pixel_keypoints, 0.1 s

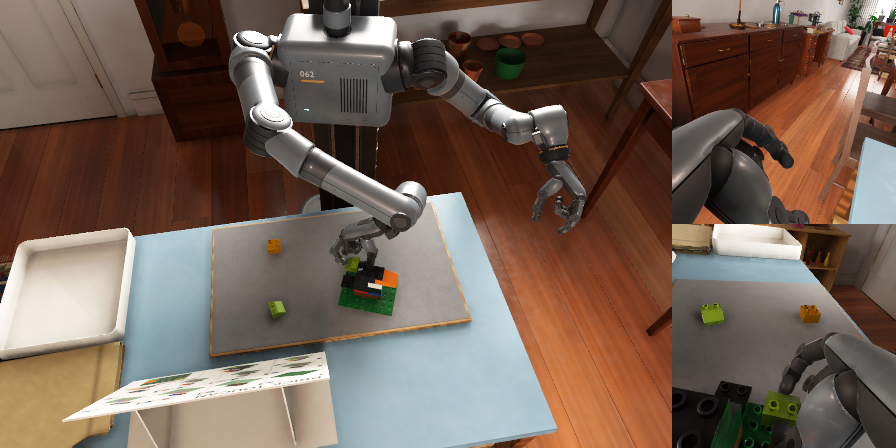R 40 99 1158, -9 88 46, -91 -26 32, 14, tips 17 25 108, 26 66 110, 6 45 64, -14 43 56. L 480 -5 1068, -37 89 27, -80 -46 38, 26, tips 17 -17 123, 26 -76 125, 6 -44 75, -13 -40 67. Base. Camera 1029, -3 -60 -80

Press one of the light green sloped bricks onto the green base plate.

R521496500519564502511560498t501502499i499494497m500500500r500500500 L739422500703489499721501501t500500500i500500500m500500499r500500500 B500500500
